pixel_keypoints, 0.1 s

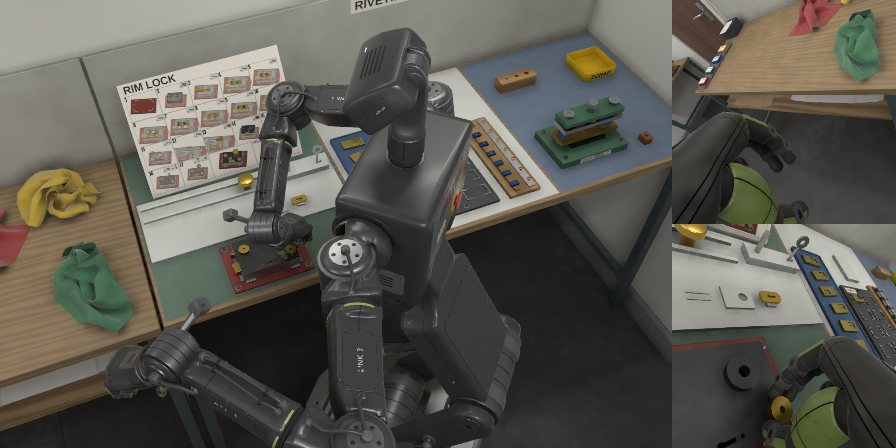R -110 56 1655, 2 64 77, 42 -70 57, 21, tips 15 25 124, 24 59 126, 7 64 126, -10 40 66, -21 39 59. L -319 272 1180, 2 64 77, 92 29 -27, 36, tips 15 -21 125, 24 -72 126, 6 -72 126, -10 -40 66, -22 -39 60. Base. Camera 2169, -2 -65 -76

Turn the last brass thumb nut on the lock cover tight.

R449485501447539504458528497t501508499i499497499m499494498r500500500l500500500 L294685500327748500297729501i500500500m500500500r500500500l500500500
